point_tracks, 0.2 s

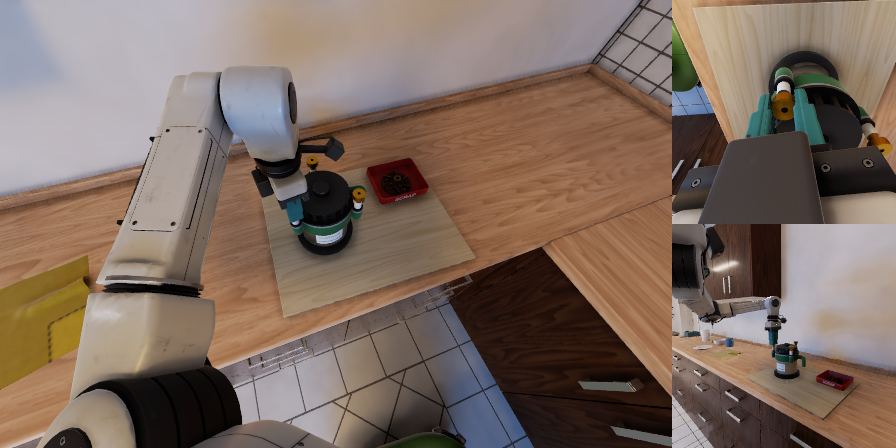R -85 -29 490, 0 52 85, -43 -77 47, 23. Base. Head -14 59. Camera 601, 0 -52 -86
0: (279.8, 164.0, 0.388)
1: (295.5, 216.4, 0.480)
2: (287.8, 200.1, 0.500)
base: (0.000, 0.000, 0.000)
head: (-0.250, 1.026)

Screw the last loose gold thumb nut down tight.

0: (279.9, 164.0, 0.388)
1: (290.7, 212.4, 0.485)
2: (292.4, 204.0, 0.496)
head: (-0.248, 1.025)
